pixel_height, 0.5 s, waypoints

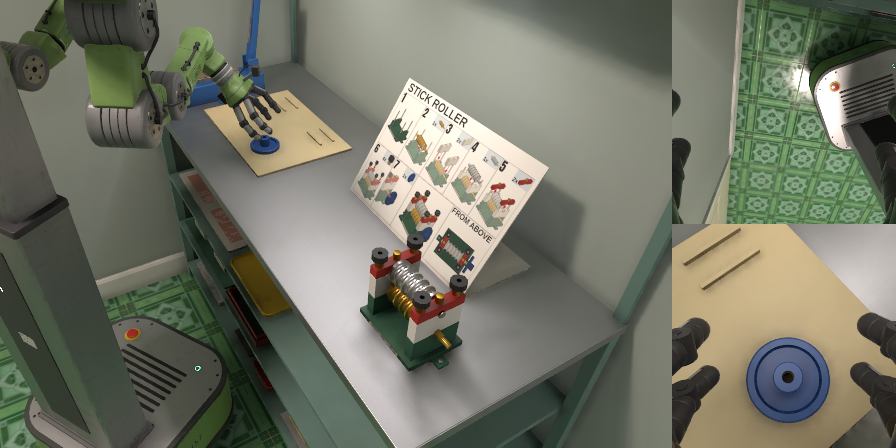R -169 726 1302, 64 76 -8, -12 0 -99, 93, tips 18 -55 146, 18 55 147, -18 55 147, -18 -55 147. L -586 649 1412, 0 100 0, 63 0 -78, 126, tips 18 74 147, 18 -74 147, -18 -74 147, -18 74 147. Base. Camera 809, 1 63 77, 100 -2 0

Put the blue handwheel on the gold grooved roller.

R268139031500499500501t500500500i500500500m500500500r500500500 L113074161500500500500 B500500500
